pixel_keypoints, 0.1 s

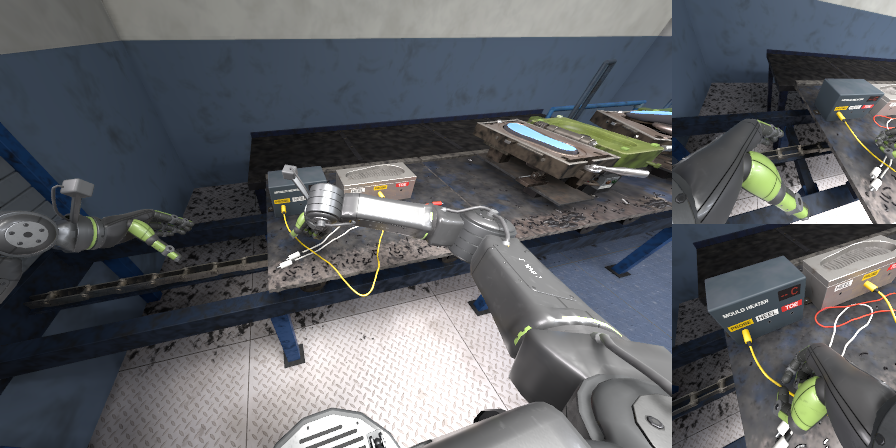R -108 27 616, -63 56 54, 43 -32 84, 0, tips 17 36 106, 19 56 107, 6 44 70, -10 41 63, -21 40 56. L -356 35 518, 66 46 59, 29 57 -77, 96, tips 15 12 123, 21 -106 124, 4 -106 125, -13 -107 122, -28 -104 102. Base. Camera 474, 0 -75 -67

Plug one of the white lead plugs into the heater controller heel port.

R482472481456521473462513489t500493501i499510501m500499503r500499504l500500503 L283483499 B500500500
